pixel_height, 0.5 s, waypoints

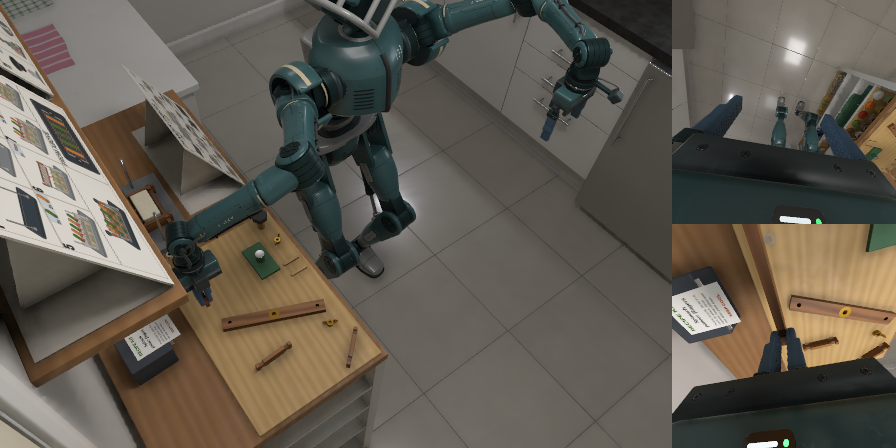R -304 1243 680, 9 99 -14, 81 1 58, 9. L 555 1012 1037, 0 100 0, -76 0 -65, 110. Base. Camera 1403, 1 81 59, 100 -1 0

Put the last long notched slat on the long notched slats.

R191233162501501500491 L560123391 B500500500
